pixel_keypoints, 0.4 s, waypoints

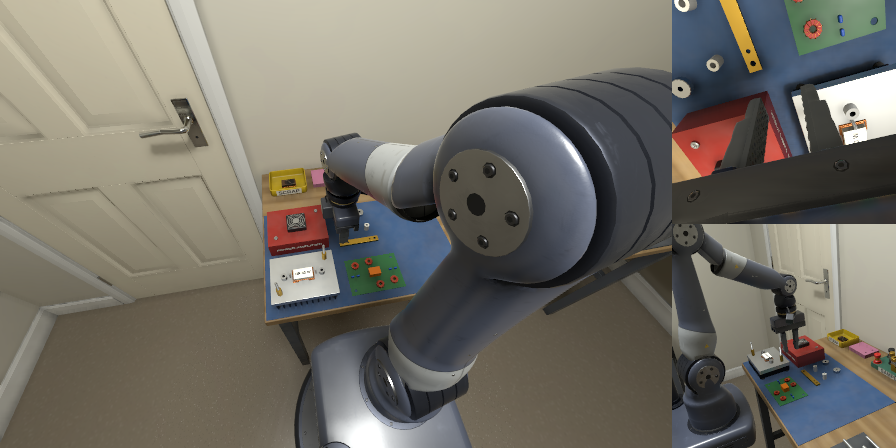R 14 19 629, 0 61 80, 18 78 -60, 30. Base. Camera 624, 0 -60 -80

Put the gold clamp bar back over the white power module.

R526466626520499606524522611 B500500500
